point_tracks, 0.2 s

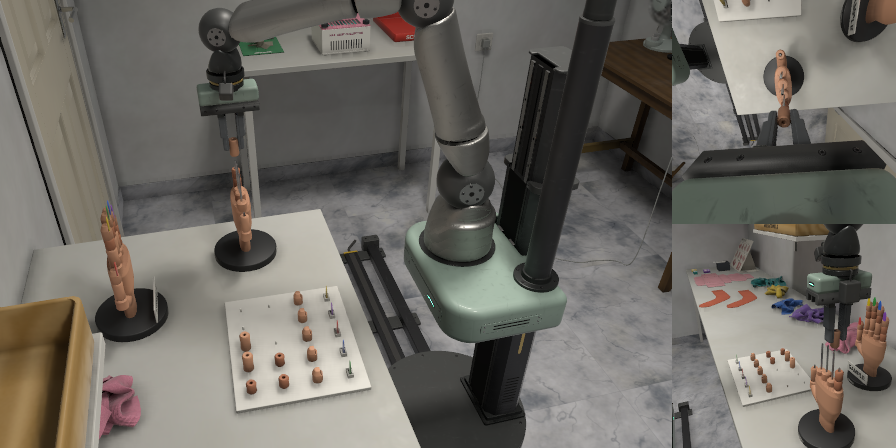R -204 -162 1232, 1 82 58, -97 14 -19, 18. Camera 841, 0 -82 -58
0: (225.9, 84.5, 1.162)
1: (241.9, 140.5, 1.235)
2: (222.7, 142.7, 1.228)

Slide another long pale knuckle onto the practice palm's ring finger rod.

0: (226.7, 92.2, 1.170)
1: (241.0, 147.6, 1.243)
2: (225.0, 149.5, 1.236)
